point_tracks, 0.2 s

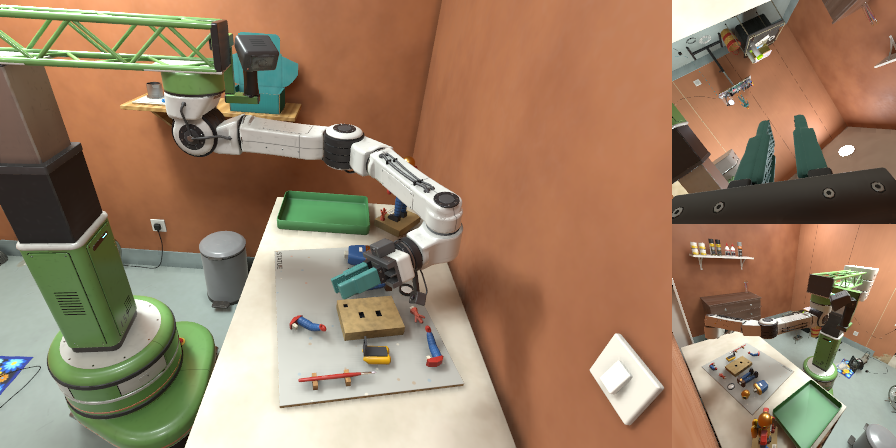R 12 112 636, -88 37 -30, 38 15 -91, 24. Base. Camera 699, 6 -84 -53
0: (397.0, 258.8, 0.673)
1: (337.0, 281.9, 0.656)
2: (346.7, 289.4, 0.616)
base: (0.000, 0.000, 0.000)

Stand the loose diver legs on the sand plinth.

0: (400.8, 255.2, 0.730)
1: (349.1, 284.0, 0.733)
2: (356.9, 292.9, 0.693)
